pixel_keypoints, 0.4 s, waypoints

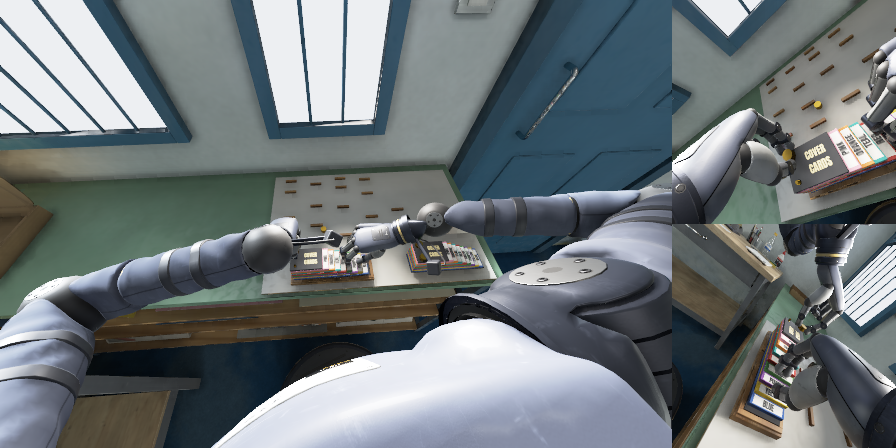R 49 95 586, -34 55 76, -94 -15 -31, 15, tips 15 32 124, 24 62 125, 6 62 125, -10 40 66, -21 39 59. L -103 63 557, 0 57 82, 15 81 -57, 12, tips 15 -32 125, 24 -58 126, 6 -59 126, -10 -40 66, -21 -39 60. Base. Head -23 55. Camera 597, 0 -58 -82

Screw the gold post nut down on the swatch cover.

R538520506524556507509553503t500499501i500500500m501508504r500500500l500500500 L449494502456542508459531496t501487496i499505498m500505497r500500497l500500498 B500500500
